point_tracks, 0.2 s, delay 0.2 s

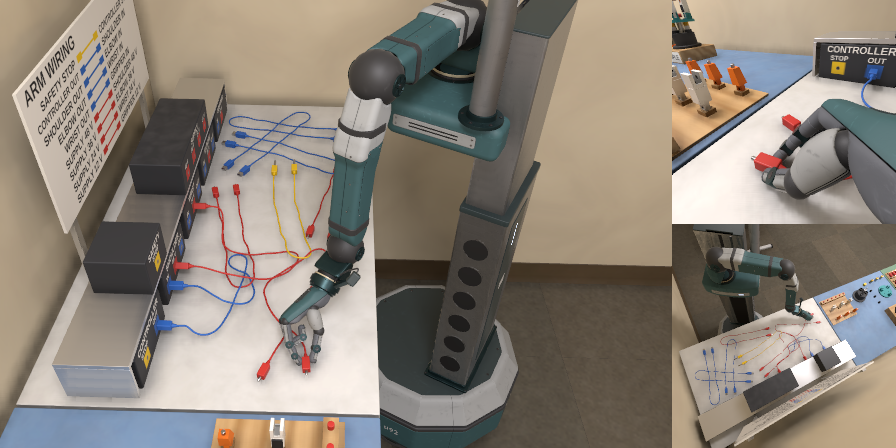R -62 264 1210, 13 99 -4, -98 12 -18, 4, tips 18 32 124, 16 58 125, 6 45 62. Base. Camera 1814, 1 -75 -66
0: (295.9, 296.0, 1.215)
1: (309.5, 355.5, 1.212)
2: (297.3, 357.4, 1.207)
3: (0.018, 0.032, 0.124)
4: (0.016, 0.058, 0.125)
5: (0.006, 0.045, 0.062)
base: (0.000, 0.000, 0.000)

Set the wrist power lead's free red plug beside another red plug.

0: (295.9, 296.2, 1.215)
1: (309.4, 355.6, 1.212)
2: (297.3, 357.5, 1.207)
3: (0.017, 0.030, 0.124)
4: (0.015, 0.059, 0.126)
5: (0.006, 0.045, 0.061)
base: (0.000, 0.000, 0.001)
